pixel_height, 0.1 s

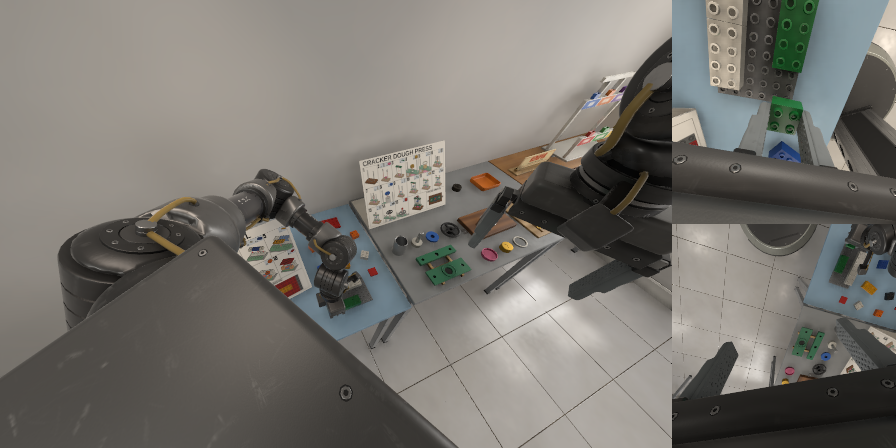R 247 256 151, 0 100 0, -78 0 62, 110. L -13 750 268, 0 100 0, 33 0 -94, 30. Base. Camera 806, 0 77 64, 100 0 0

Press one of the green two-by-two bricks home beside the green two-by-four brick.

R523260550 L337303055501496499486 B500500500
